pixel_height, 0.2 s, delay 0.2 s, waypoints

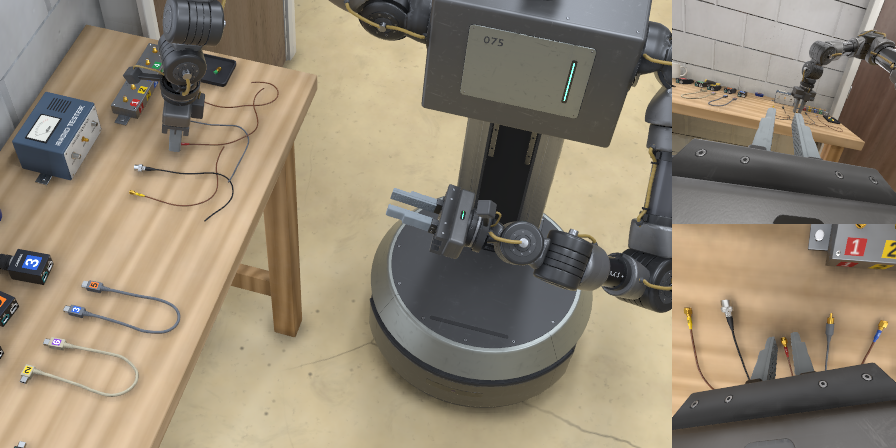R -289 1340 1201, -18 98 -1, -1 0 100, 21. L 103 1248 980, -95 -17 26, 26 0 97, 24. Camera 1358, 0 80 60, 100 0 0

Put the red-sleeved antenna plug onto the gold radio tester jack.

R175140011501500501500 L396202110499500500500
